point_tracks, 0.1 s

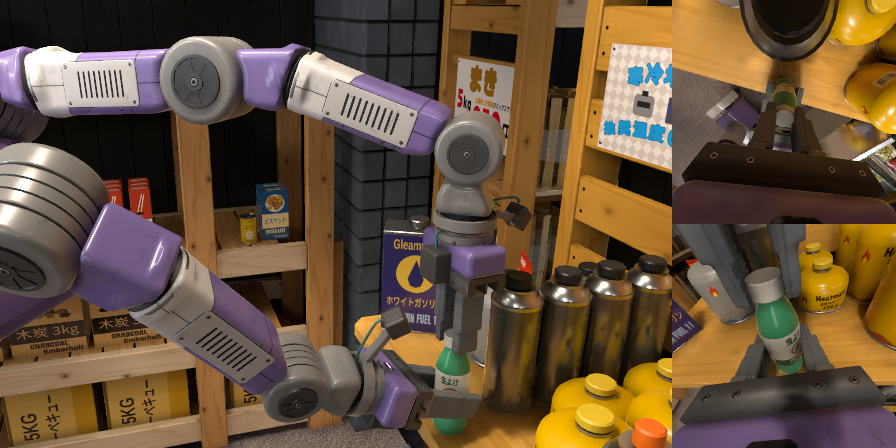R 145 206 758, 87 20 46, 39 31 -87, 42. L 140 130 730, -1 94 33, 40 30 -86, 24. Camera 494, 1 -94 -33
0: (371.3, 384.1, 0.703)
1: (440.4, 378.7, 0.785)
2: (468.8, 406.7, 0.731)
10: (462.7, 238.0, 0.690)
11: (466.1, 343.0, 0.710)
12: (444.7, 325.6, 0.749)

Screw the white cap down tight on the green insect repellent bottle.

0: (371.9, 385.0, 0.702)
1: (436.0, 375.1, 0.793)
2: (473.6, 410.9, 0.724)
10: (461.9, 239.2, 0.689)
11: (468.1, 346.8, 0.705)
12: (441.2, 323.7, 0.755)
